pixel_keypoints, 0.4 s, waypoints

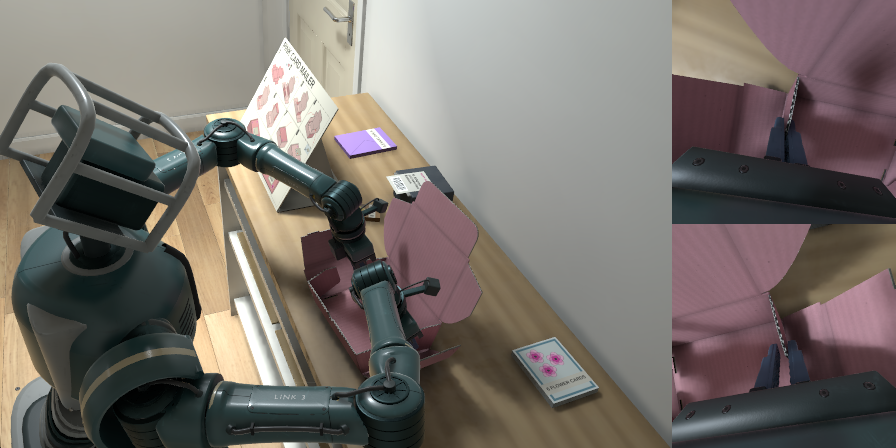R 137 222 1249, 35 60 72, 43 58 -70, 13. L 51 101 1398, 19 70 69, 43 57 -70, 2. Base. Camera 989, 4 -78 -62

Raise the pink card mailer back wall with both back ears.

R558624505563673502571688505 L498530502520583505518576502 B500500500
